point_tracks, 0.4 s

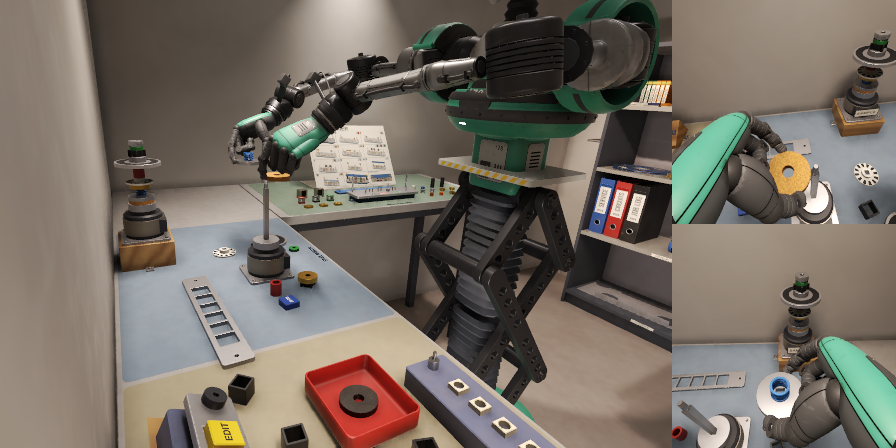R -212 -158 977, 6 95 -30, -98 1 -17, 34, tips 14 14 124, 14 81 125, 6 45 63, -10 43 56, -22 42 51. L -124 -108 839, -37 70 60, 73 -18 66, 32, tips 16 -14 124, 15 -77 125, 6 -44 64, -10 -42 58, -22 -41 52. Base. Camera 408, 5 -95 -31
0: (248.0, 115.0, 1.013)
1: (259.0, 158.2, 0.982)
2: (236.4, 157.7, 0.972)
3: (0.014, 0.014, 0.124)
4: (0.014, 0.081, 0.125)
5: (0.006, 0.045, 0.063)
6: (-0.010, 0.043, 0.056)
7: (-0.022, 0.042, 0.051)
10: (293.5, 122.1, 0.766)
11: (285.9, 170.1, 0.856)
12: (265.1, 172.5, 0.821)
13: (0.016, -0.014, 0.124)
14: (0.015, -0.077, 0.125)
15: (0.006, -0.044, 0.064)
16: (-0.010, -0.042, 0.058)
17: (-0.022, -0.041, 0.052)
base: (0.000, 0.000, 0.000)

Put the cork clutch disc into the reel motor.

0: (248.1, 114.8, 1.013)
1: (255.9, 157.9, 0.980)
2: (239.6, 157.6, 0.973)
3: (0.016, 0.038, 0.119)
4: (0.018, 0.057, 0.121)
10: (288.9, 121.2, 0.775)
11: (278.9, 169.2, 0.859)
12: (264.1, 170.8, 0.835)
13: (0.016, -0.022, 0.123)
14: (0.016, -0.070, 0.125)
16: (-0.010, -0.042, 0.057)
17: (-0.021, -0.040, 0.053)
